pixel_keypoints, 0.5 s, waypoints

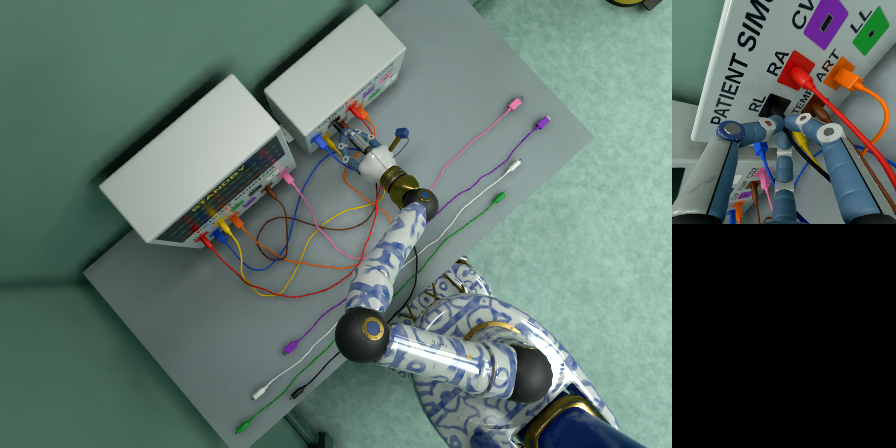R 25 -207 1178, -61 -67 42, 24 34 91, 1, tips 0 -8 144, 7 5 147, -8 6 146. Base. Camera 1274, 0 -8 -100

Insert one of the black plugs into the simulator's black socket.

R539408502504354496508367509t500517490i474484479m525485480 B500500500
